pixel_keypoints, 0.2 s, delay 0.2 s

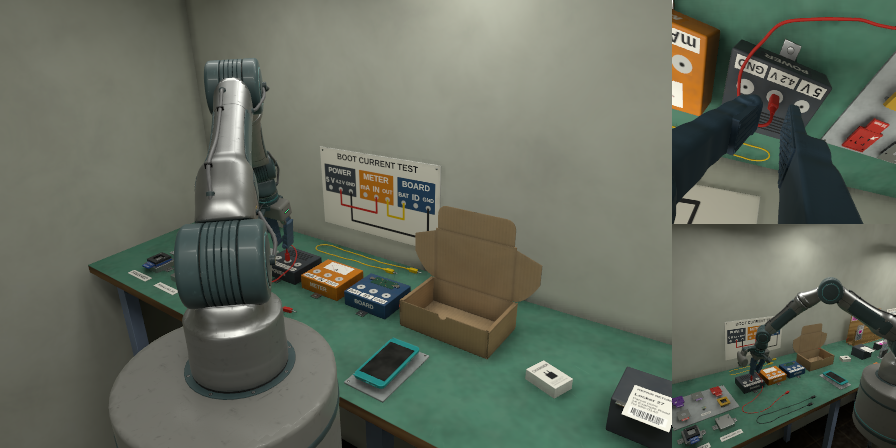R -163 50 1535, 14 79 60, -84 -23 50, 22. Base. Camera 1606, -6 -92 -39

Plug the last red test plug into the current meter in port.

R426455494450506485435512480 B500500500
